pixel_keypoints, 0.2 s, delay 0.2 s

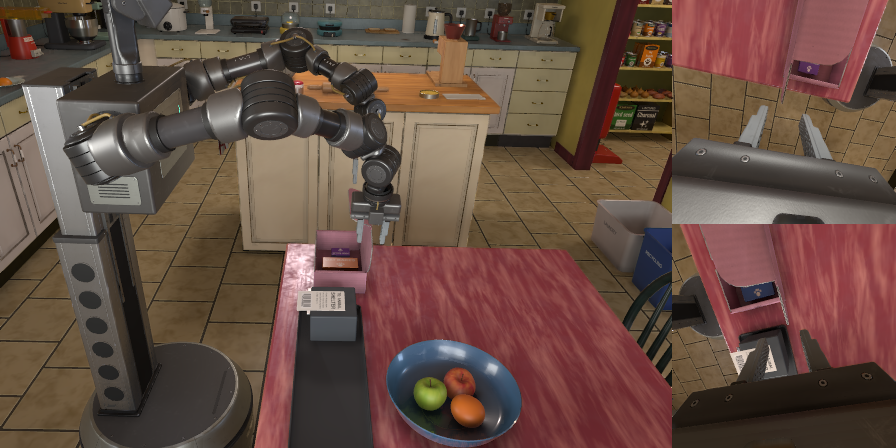R 85 32 1227, -7 76 65, 100 6 3, 44. L 85 -133 1531, -6 95 30, -100 -6 -2, 44. Base. Camera 832, 3 -88 -48

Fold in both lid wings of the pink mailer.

R539460505522517504548519504 L531375500517433500538435500 B500500500
